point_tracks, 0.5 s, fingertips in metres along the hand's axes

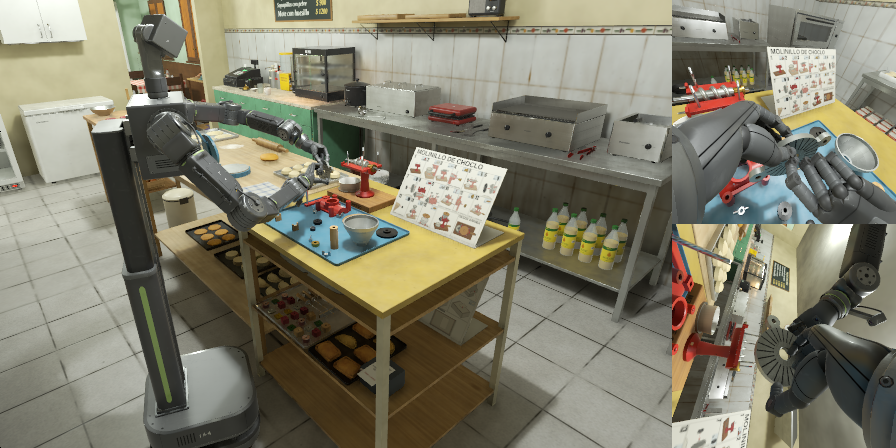R -37 -192 1739, 86 -5 50, -37 -74 56, 28, tips 13 12 91, 13 69 91, 6 37 62, -8 35 54, -18 33 49. L -50 -240 1757, 30 89 -35, -89 13 -43, 2, tips 12 -32 105, 20 -47 105, 3 -46 105, -9 -35 47, -18 -35 43. Base. Camera 765, -3 -91 -42
0: (297.7, 173.6, 1.679)
1: (327.6, 178.0, 1.726)
2: (323.3, 169.7, 1.753)
3 thumb: (0.013, 0.012, 0.091)
4 index: (0.013, 0.069, 0.091)
5 middle: (0.006, 0.037, 0.062)
6 ring: (-0.008, 0.035, 0.054)
7 little: (-0.018, 0.033, 0.049)
10: (313.7, 137.5, 1.799)
11: (319.7, 162.5, 1.752)
12: (324.8, 162.1, 1.762)
13 thumb: (0.012, -0.032, 0.105)
14 index: (0.020, -0.047, 0.105)
15 middle: (0.003, -0.046, 0.105)
16 ring: (-0.009, -0.035, 0.047)
17 little: (-0.018, -0.035, 0.043)
base: (0.000, 0.000, 0.000)

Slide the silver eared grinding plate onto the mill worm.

0: (284.1, 173.3, 1.651)
1: (314.9, 177.7, 1.698)
2: (310.8, 169.5, 1.724)
3 thumb: (0.013, 0.013, 0.091)
4 index: (0.013, 0.066, 0.091)
6 ring: (-0.008, 0.034, 0.055)
7 little: (-0.018, 0.032, 0.049)
10: (313.6, 137.3, 1.799)
11: (319.9, 162.3, 1.752)
12: (324.5, 161.9, 1.761)
13 thumb: (0.016, -0.055, 0.095)
14 index: (0.018, -0.037, 0.100)
15 middle: (0.004, -0.035, 0.099)
16 ring: (-0.009, -0.036, 0.047)
17 little: (-0.018, -0.035, 0.042)
